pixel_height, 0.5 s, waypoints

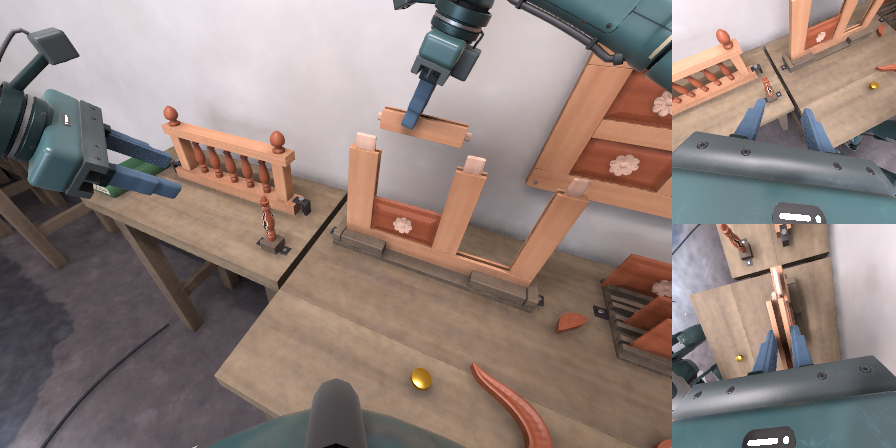R 122 187 463, -25 96 10, 44 2 90, 19. L -226 209 331, 55 69 47, 47 21 -86, 51. Base. Head 0 42. Camera 500, 0 67 74, 100 0 0

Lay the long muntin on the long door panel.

R411122302501500500481 L140195252451436468500 B500500500 E500499
